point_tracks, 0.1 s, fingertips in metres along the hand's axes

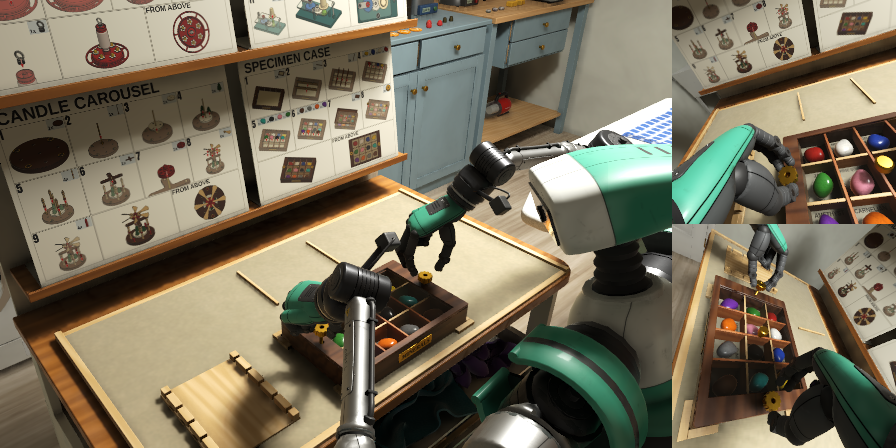R 166 78 1101, -1 86 51, -99 6 -11, 33, tips 15 23 124, 23 71 126, 6 71 126, -10 40 66, -21 40 59. L -24 164 956, 13 66 74, 83 34 -45, 20, tips 15 -29 125, 25 -63 126, 6 -64 125, -10 -43 56, -22 -42 51. Base. Camera 709, 1 -86 -50
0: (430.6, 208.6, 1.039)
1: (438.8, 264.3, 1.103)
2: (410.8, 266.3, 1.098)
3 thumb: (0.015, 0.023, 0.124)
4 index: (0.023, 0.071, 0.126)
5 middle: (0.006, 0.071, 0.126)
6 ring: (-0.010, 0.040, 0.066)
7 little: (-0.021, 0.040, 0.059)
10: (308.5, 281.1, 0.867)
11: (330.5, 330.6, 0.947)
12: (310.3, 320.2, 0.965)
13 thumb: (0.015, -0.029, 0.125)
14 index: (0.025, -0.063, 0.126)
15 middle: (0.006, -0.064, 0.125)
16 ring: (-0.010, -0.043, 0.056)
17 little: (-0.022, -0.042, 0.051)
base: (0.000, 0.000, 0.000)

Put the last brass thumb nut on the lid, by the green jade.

0: (431.1, 209.4, 1.041)
1: (439.1, 265.2, 1.105)
2: (411.1, 267.0, 1.099)
6 ring: (-0.010, 0.041, 0.066)
10: (308.1, 281.4, 0.868)
11: (326.8, 328.9, 0.951)
12: (314.4, 322.6, 0.962)
13 thumb: (0.016, -0.038, 0.122)
14 index: (0.023, -0.057, 0.125)
15 middle: (0.007, -0.060, 0.125)
16 ring: (-0.010, -0.043, 0.055)
17 little: (-0.021, -0.042, 0.051)
